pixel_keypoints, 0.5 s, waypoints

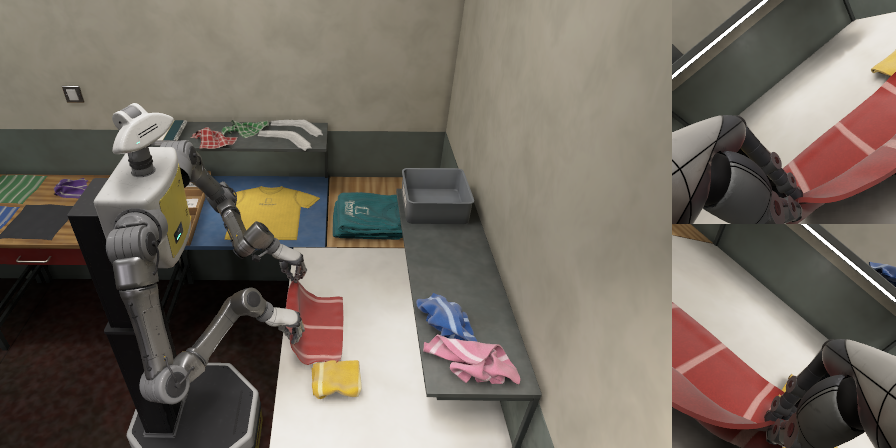R -147 376 1740, 12 79 60, 99 -16 0, 0, tips 17 42 135, 26 53 135, 9 56 136, -11 52 132. L -155 207 1959, 12 80 59, -99 3 16, 0, tips 17 -41 135, 25 -53 136, 7 -60 136, -11 -51 131. Base. Camera 1485, 0 -80 -61

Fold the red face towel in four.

R446629501450666501456664501t504535483i494480490m497489494r500500500 L447545501451580501456580501t504465483i494520490m499511494r500500500 B500500500
